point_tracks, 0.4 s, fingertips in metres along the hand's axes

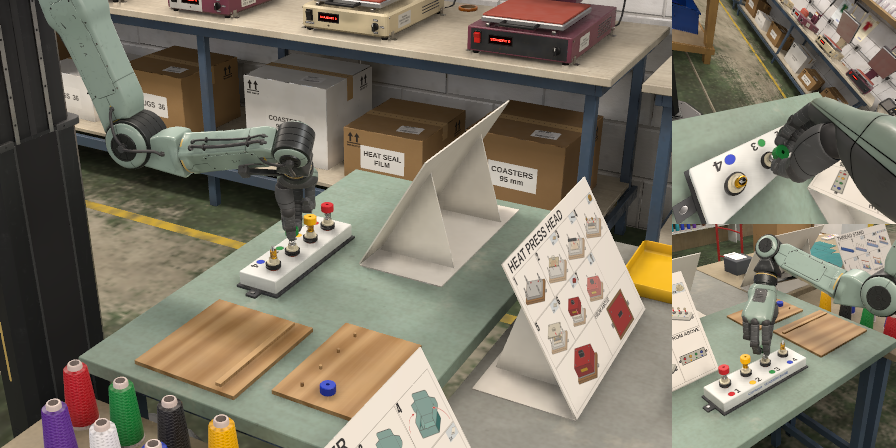R -91 7 2033, 2 90 43, 1 -43 90, 22, tips 20 36 149, 31 76 151, 8 76 151, -14 48 80. Base. Camera 988, -2 -90 -43
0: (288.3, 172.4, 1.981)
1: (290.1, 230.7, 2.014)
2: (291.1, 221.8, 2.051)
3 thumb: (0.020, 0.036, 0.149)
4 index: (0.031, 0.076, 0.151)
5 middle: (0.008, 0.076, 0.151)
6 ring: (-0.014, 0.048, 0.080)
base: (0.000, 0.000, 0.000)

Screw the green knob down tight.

0: (288.4, 172.5, 1.980)
1: (290.2, 228.9, 2.021)
2: (291.1, 223.7, 2.043)
3 thumb: (0.020, 0.049, 0.145)
4 index: (0.030, 0.068, 0.149)
5 middle: (0.008, 0.070, 0.148)
6 ring: (-0.014, 0.048, 0.076)
